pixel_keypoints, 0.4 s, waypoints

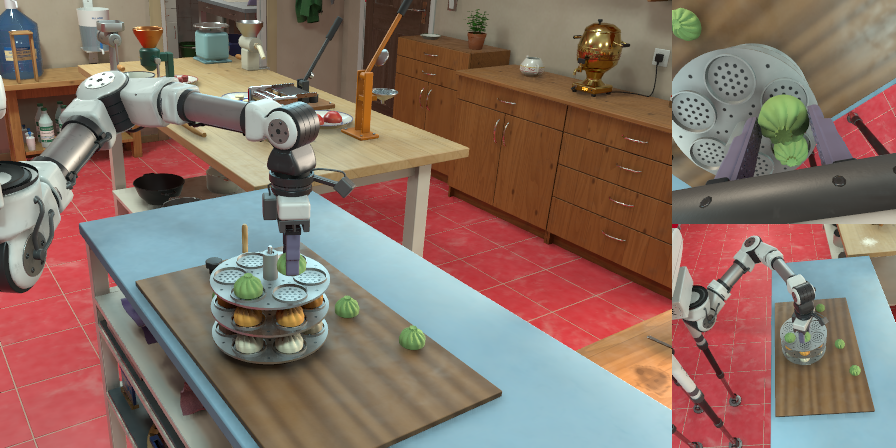R -73 58 1115, -3 92 39, 15 39 -91, 47. Base. Camera 706, 4 -92 -40

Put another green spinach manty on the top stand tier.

R454460504452550502455575506 B500500500
